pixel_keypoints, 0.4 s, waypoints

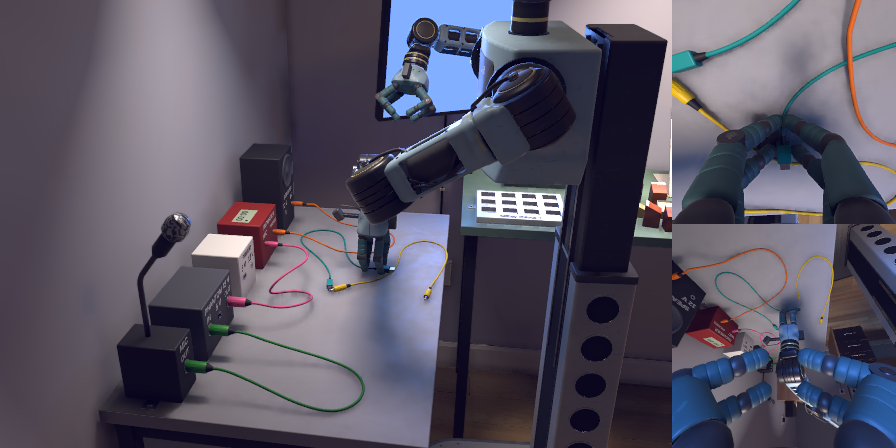R 151 -236 1582, -25 95 -18, 90 16 -40, 23, tips 19 -20 109, 19 20 109, -19 20 109, -19 -20 109. L 83 89 1516, 2 91 41, 27 -40 88, 0, tips 19 6 133, 19 -9 133, -19 -16 131, -19 16 131. Base. Camera 717, -2 -91 -41

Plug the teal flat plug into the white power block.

R575276500i500500500m500501500r500500500 L537486501537557500535563500t500484492i500522488m500519492r500480491 B500500500
